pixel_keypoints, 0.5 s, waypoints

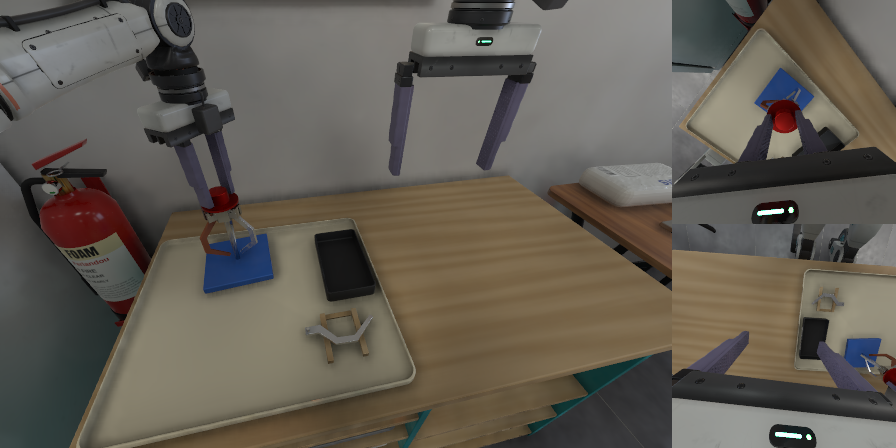R 155 -91 407, 0 78 63, -99 7 -9, 128. L -221 -57 509, 0 78 63, 44 -57 70, 43. Base. Camera 471, 0 -78 -63

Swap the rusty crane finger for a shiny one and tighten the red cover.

R627270501 L360357501397445486364461516 B500500500
